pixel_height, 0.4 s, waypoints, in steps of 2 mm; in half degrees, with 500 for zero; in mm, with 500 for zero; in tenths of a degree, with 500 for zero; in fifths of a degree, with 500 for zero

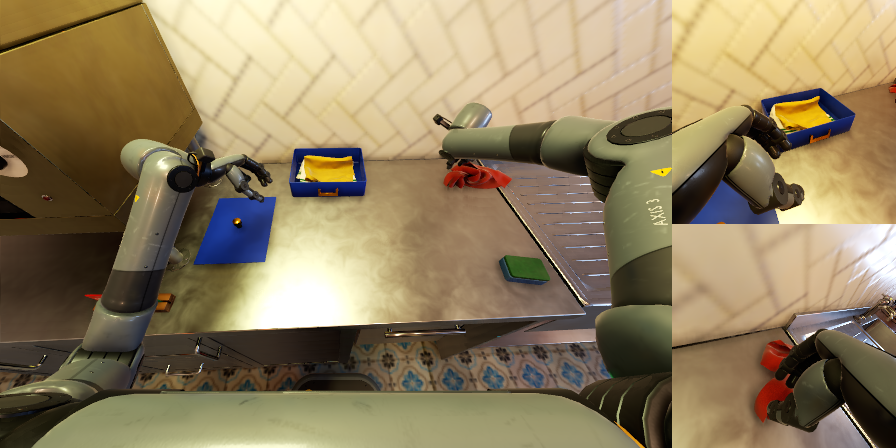R 404 468 639, -4 99 10, 82 -2 57, 26, tips 17 25 124, 25 68 125, 6 68 125, -13 41 66. L -187 387 424, 57 82 -2, -4 0 -100, 45, tips 17 -16 124, 26 -77 125, 6 -77 125, -13 -40 67. Base. Head 0 52. Camera 1465, 0 78 62, 100 0 0

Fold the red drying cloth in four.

R451163492504535504499t500500500i500500500m500500500r500500500 L261187539500500500499t500500500i500500500r500499500 B500500500
